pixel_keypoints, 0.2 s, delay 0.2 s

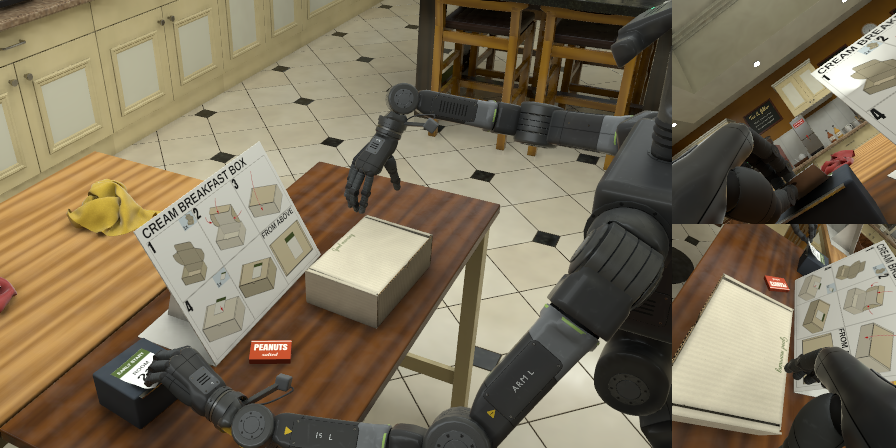R 96 -61 1637, 9 82 56, -74 44 -52, 96, tips 15 -12 123, 21 106 124, 4 106 126, -13 107 122, -28 103 103. L -289 248 1235, -70 16 70, 42 89 21, 0, tips 16 -40 123, 21 -52 124, 4 -51 124, -12 -47 120, -27 -50 109. Base. Camera 969, -1 -85 -53

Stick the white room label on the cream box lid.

R538388500t500500500i500500500m500500500l500501499 L358677490322690491316674491t501492497i499505498m500503499r499499501l500500500 B500500500
